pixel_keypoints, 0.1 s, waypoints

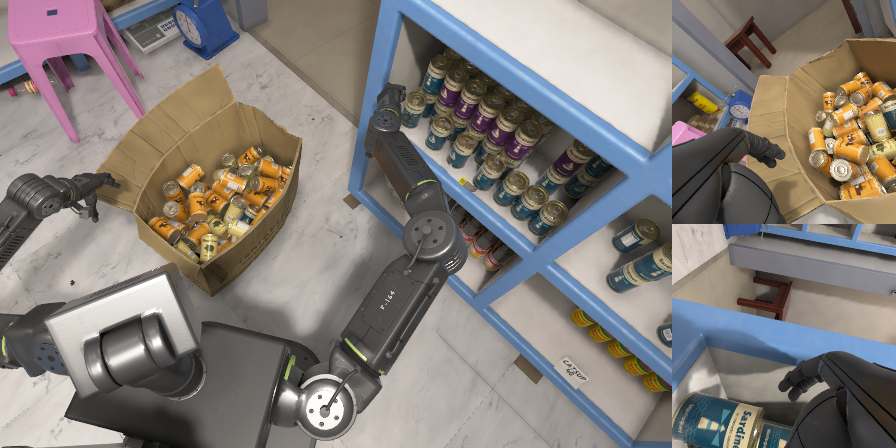R 167 -298 1019, 68 -18 71, -45 -87 22, 64, tips 12 1 105, 20 77 105, 5 78 106, -8 33 55, -18 33 50. L -563 -56 995, -7 45 89, -22 86 -46, 81, tips 13 11 103, 20 -89 104, 5 -89 105, -8 -33 56, -18 -32 51. Base. Camera 1364, 7 -45 -89

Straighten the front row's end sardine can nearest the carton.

R551303522586325521571289518t500500500i500500500m500500500l500500500 L246423500260491500279440500t500500500i500500500m500500500r500500500l500500500 B500500500
